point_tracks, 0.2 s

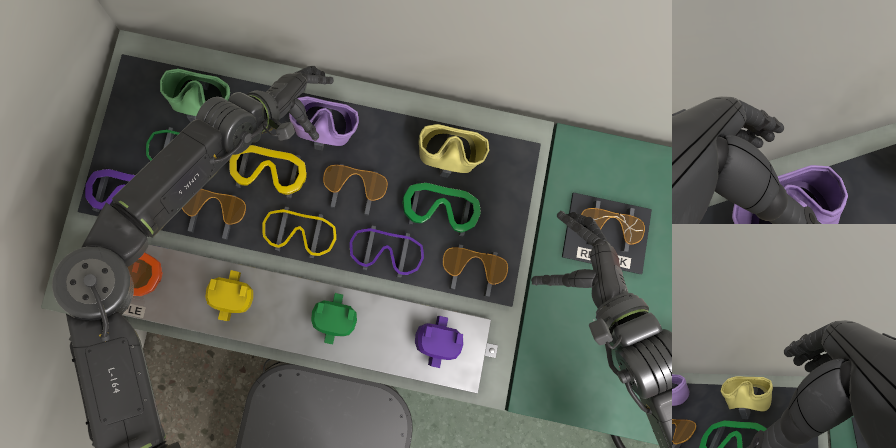R 309 36 893, -66 -25 70, 40 -91 5, 81, tips 13 -10 103, 18 89 104, 3 90 105, -11 90 102, -24 88 86. L -27 -199 1061, 60 22 77, -21 97 -12, 81, tips 13 10 103, 18 -89 104, 3 -90 105, -11 -90 102, -24 -88 86. Base. Camera 1146, 1 -14 -99
0: (634.9, 274.2, 0.808)
1: (537.3, 280.3, 0.890)
2: (564.4, 215.8, 0.895)
3: (0.013, -0.010, 0.103)
4: (0.018, 0.089, 0.104)
5: (0.003, 0.090, 0.105)
6: (-0.011, 0.090, 0.102)
7: (-0.024, 0.088, 0.086)
10: (271.7, 77.6, 0.968)
11: (312.9, 134.4, 1.055)
12: (325.7, 78.2, 1.067)
13: (0.013, 0.010, 0.103)
14: (0.018, -0.089, 0.104)
15: (0.003, -0.090, 0.105)
16: (-0.011, -0.090, 0.102)
17: (-0.024, -0.088, 0.086)
base: (0.000, 0.000, 0.000)

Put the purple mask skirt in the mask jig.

0: (635.0, 274.2, 0.808)
1: (537.3, 280.3, 0.890)
2: (564.5, 215.9, 0.895)
10: (272.2, 80.3, 0.978)
11: (313.0, 136.2, 1.065)
12: (325.7, 80.6, 1.076)
15: (0.003, -0.089, 0.105)
